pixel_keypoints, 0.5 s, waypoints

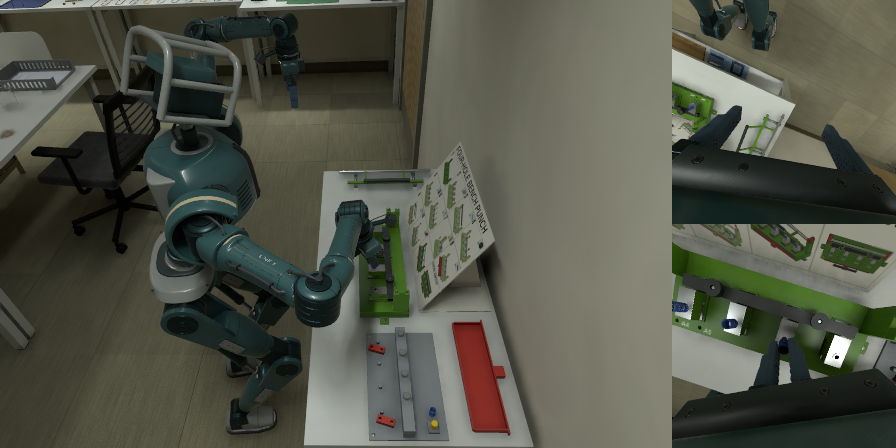R 99 102 1254, 28 61 74, 48 58 -66, 14. L -135 -399 1417, 4 74 67, -19 -65 73, 110. Base. Camera 1007, -4 -74 -67

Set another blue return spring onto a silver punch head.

R526515505534551502538560506 B500500500
